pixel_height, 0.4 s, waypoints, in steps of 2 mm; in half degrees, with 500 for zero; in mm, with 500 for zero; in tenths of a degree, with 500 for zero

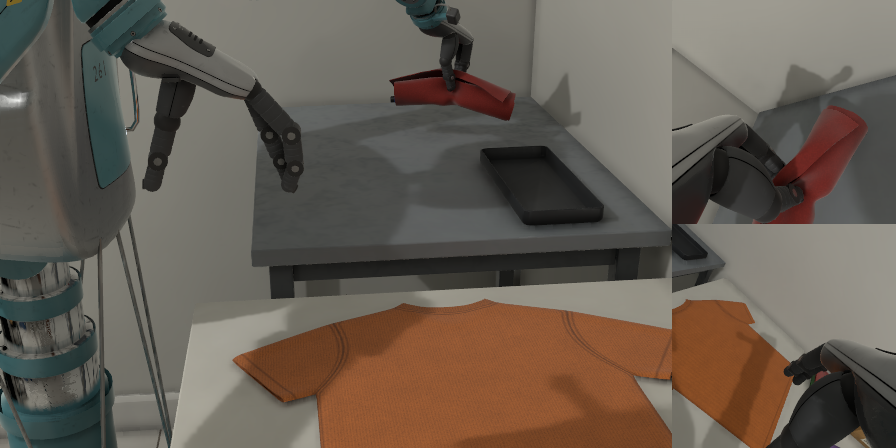R -107 256 731, 0 100 0, 100 0 4, 96, tips 15 -12 123, 21 106 124, 4 106 125. L 207 400 1627, -1 100 0, -67 0 -74, 0, tips 16 -39 123, 17 -55 125, 5 -51 124. Base. Camera 1330, -1 38 92, 100 3 0

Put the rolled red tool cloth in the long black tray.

R220175537500500500500 L453082465500500499500t503477490i503516493m500506497 B517494403
